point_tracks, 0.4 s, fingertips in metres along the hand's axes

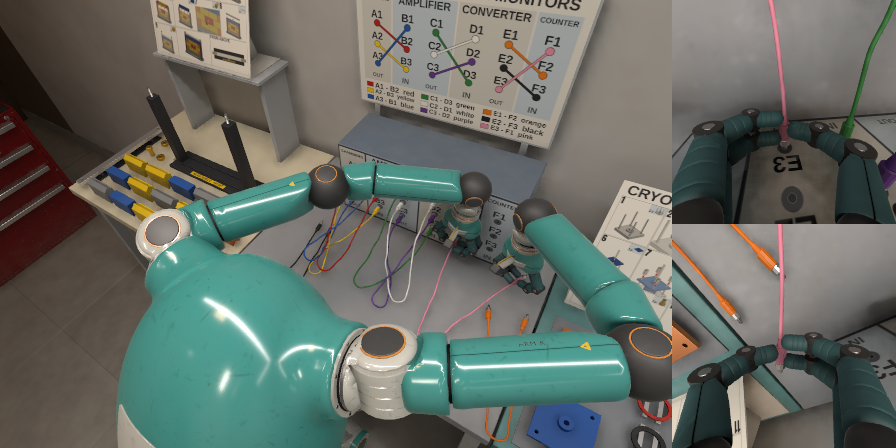R 411 130 921, 19 61 77, -50 -61 61, 3, tips 0 -14 131, 12 6 131, -12 6 132. L 298 56 1018, 7 54 84, -79 -48 38, 3, tips 0 11 129, 12 -9 130, -12 -10 131. Base. Camera 868, -10 -67 -74
0: (523.4, 250.7, 0.829)
1: (518.4, 283.6, 0.914)
2: (510.6, 276.5, 0.928)
3 thumb: (0.000, -0.014, 0.131)
4 index: (0.012, 0.006, 0.131)
5 middle: (-0.012, 0.006, 0.132)
10: (461.7, 219.1, 0.918)
11: (448.5, 242.9, 1.022)
12: (456.9, 247.5, 1.014)
13 thumb: (0.000, 0.011, 0.129)
14 index: (0.012, -0.009, 0.130)
15 middle: (-0.012, -0.010, 0.131)
base: (0.000, 0.000, 0.000)

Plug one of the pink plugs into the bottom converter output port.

0: (523.4, 250.6, 0.829)
1: (517.9, 283.0, 0.915)
2: (511.1, 276.9, 0.928)
3 thumb: (0.000, -0.002, 0.123)
4 index: (0.012, -0.004, 0.126)
5 middle: (-0.012, -0.006, 0.125)
10: (463.9, 214.8, 0.924)
11: (451.3, 238.9, 1.029)
12: (458.4, 242.8, 1.022)
13 thumb: (0.000, -0.002, 0.121)
14 index: (0.012, 0.002, 0.124)
15 middle: (-0.012, 0.003, 0.124)
